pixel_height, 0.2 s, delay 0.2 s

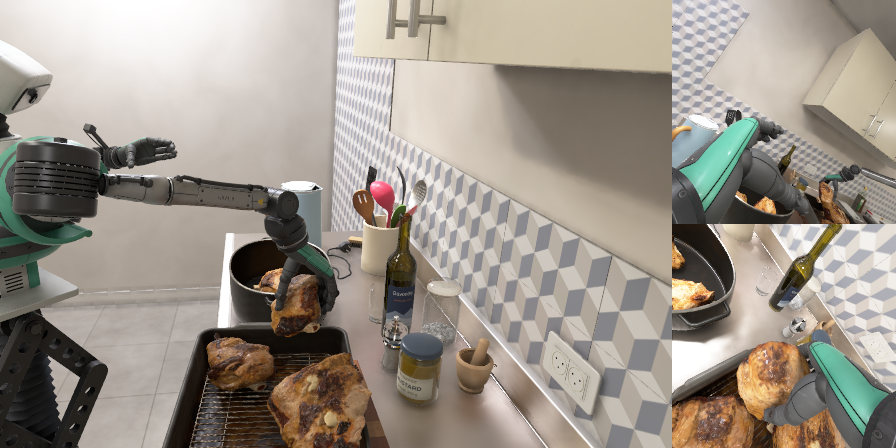R -52 456 849, -20 97 -12, 83 23 50, 67, tips 16 5 125, 21 88 126, 4 87 125, -13 84 122, -27 84 109. L -495 276 1334, 59 7 -81, -75 43 -50, 96, tips 15 12 123, 21 -106 124, 4 -106 125, -13 -107 122, -28 -104 102. Camera 664, 1 32 95, 100 -4 0

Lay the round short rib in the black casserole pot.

R299302210500500500456t500531496i500485499m500482499r500496500l499498500 L149153388
